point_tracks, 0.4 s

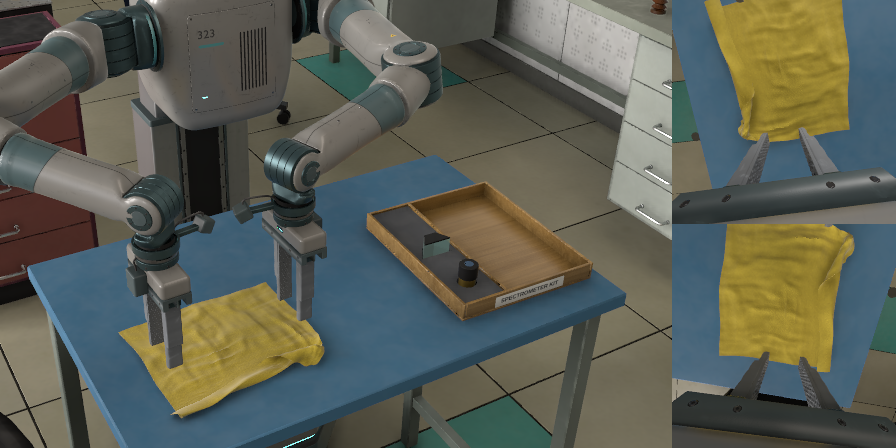R -265 192 1522, -2 85 53, 54 46 -71, 54. L -69 129 1628, -2 85 53, -53 -46 71, 55. Base. Camera 1893, 2 -84 -54
0: (158.7, 283.8, 1.458)
1: (154.9, 333.8, 1.548)
2: (174.6, 359.8, 1.496)
10: (292.7, 240.5, 1.564)
11: (282.2, 289.5, 1.655)
12: (304.7, 312.7, 1.602)
base: (0.000, 0.000, 0.000)

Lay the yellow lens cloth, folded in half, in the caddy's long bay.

0: (160.3, 287.0, 1.463)
1: (156.4, 336.6, 1.553)
2: (176.1, 362.7, 1.501)
10: (292.4, 244.2, 1.568)
11: (281.7, 292.9, 1.659)
12: (304.5, 316.0, 1.606)
